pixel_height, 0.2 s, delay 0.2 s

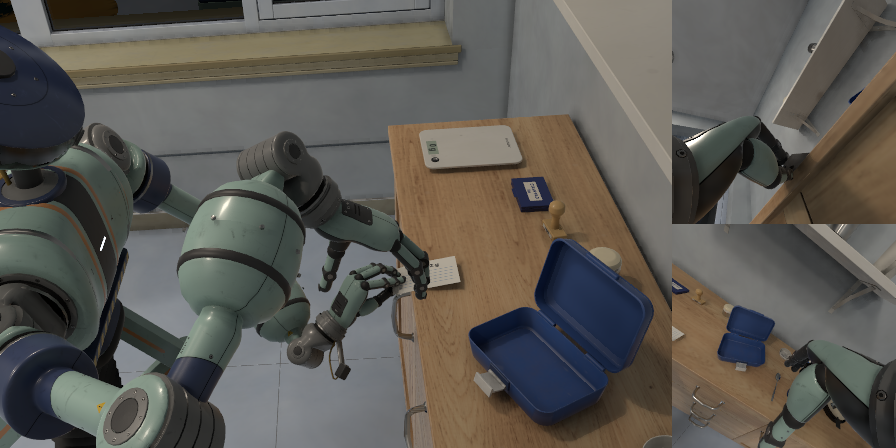R 4 661 772, 0 100 0, 100 0 2, 96, tips 15 -12 123, 21 106 124, 4 106 125, -13 107 122. L 54 996 1159, 88 4 48, -3 100 -3, 0, tips 15 -40 124, 22 -52 126, 3 -51 125, -12 -47 122. Camera 994, -4 59 80, 100 6 0

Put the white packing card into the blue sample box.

R371280332 L398268030499501503500t501487495i499511496m501503498r500500500
